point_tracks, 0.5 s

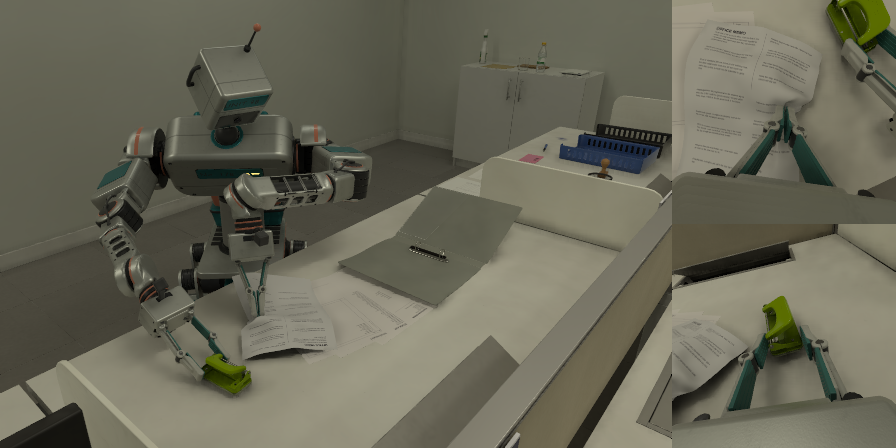R -256 281 1088, 69 64 -35, -64 31 -70, 52. L -180 196 1234, 10 99 4, -97 11 -24, 2. Camera 728, 0 -91 -41
0: (174.0, 319.9, 1.130)
1: (222.7, 352.9, 1.114)
2: (193.8, 370.6, 1.063)
10: (251.2, 256.4, 1.229)
11: (251.9, 308.9, 1.232)
12: (261.4, 307.5, 1.237)

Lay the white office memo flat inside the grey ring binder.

0: (176.3, 319.4, 1.132)
1: (223.1, 353.3, 1.113)
2: (198.2, 368.6, 1.069)
10: (265.9, 202.3, 1.205)
11: (266.3, 256.0, 1.208)
12: (277.5, 254.5, 1.215)
